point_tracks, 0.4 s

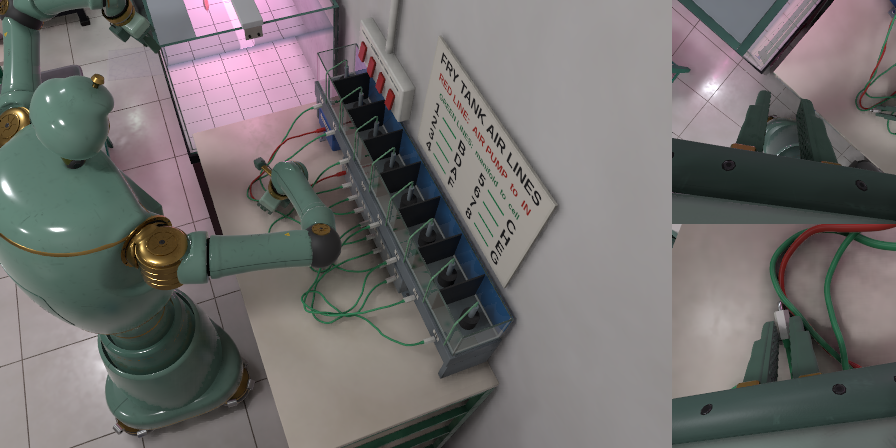R -196 -56 1596, -39 30 87, 48 -74 47, 12. L -463 -448 1408, 22 27 94, 76 56 -33, 26. Base. Camera 1351, 2 -53 -85
0: (278.4, 188.1, 1.492)
1: (262.6, 207.5, 1.589)
2: (268.8, 199.2, 1.604)
10: (122.1, 13.8, 1.295)
11: (155.6, 47.6, 1.400)
12: (143.5, 39.2, 1.416)
base: (0.000, 0.000, 0.000)

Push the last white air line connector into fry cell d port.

0: (278.0, 185.3, 1.483)
1: (263.2, 203.5, 1.582)
2: (267.0, 198.4, 1.592)
10: (122.1, 13.7, 1.296)
11: (155.6, 47.5, 1.400)
12: (143.5, 39.2, 1.416)
